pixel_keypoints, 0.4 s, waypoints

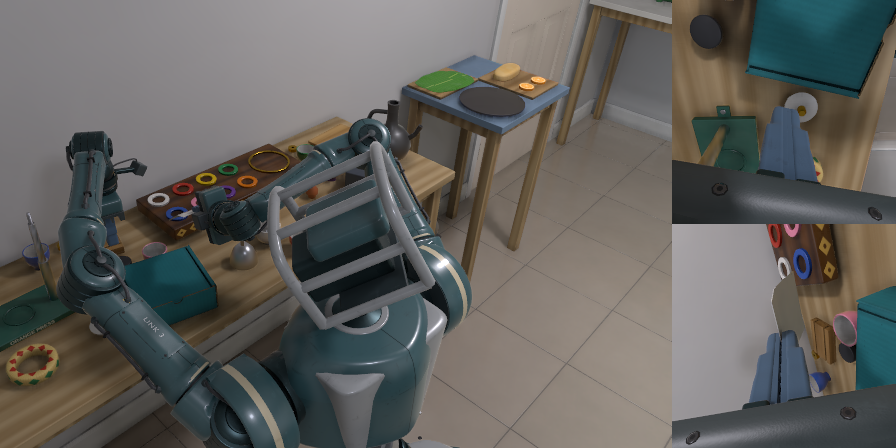R -296 -28 1351, -56 -11 82, 23 93 28, 0. L -455 29 1274, -3 81 59, 53 51 -67, 0. Base. Camera 980, 4 -80 -59

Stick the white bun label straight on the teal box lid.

R344551437327529445329542445 L266446500278525498275515502 B500500500
